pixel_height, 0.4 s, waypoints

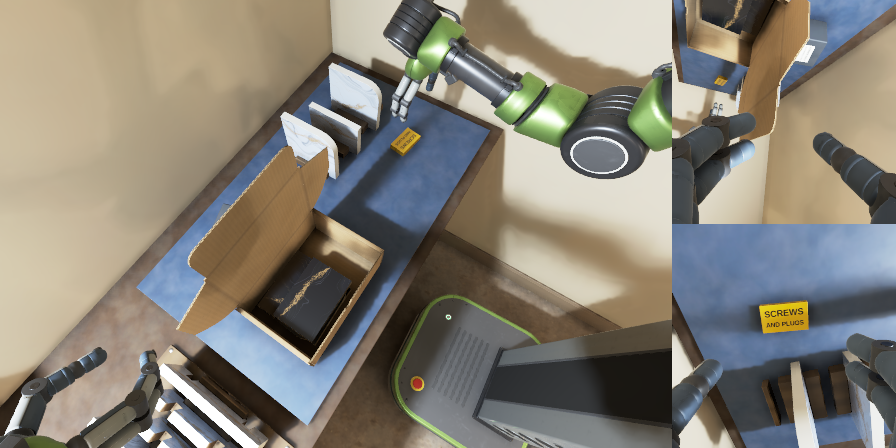R 159 618 589, 0 100 1, -68 0 -73, 95, tips 0 -57 146, 12 55 146, -12 55 147. L -250 395 13, 12 63 77, -99 -1 16, 43, tips 0 31 145, 12 -30 147, -12 -30 147. Base. Camera 795, -4 91 41, 100 4 0

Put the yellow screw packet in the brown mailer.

R408127077500500500501t500500500i500500500m500500500 L164368299500500500501t500500500i500500500m500500500 B500500500
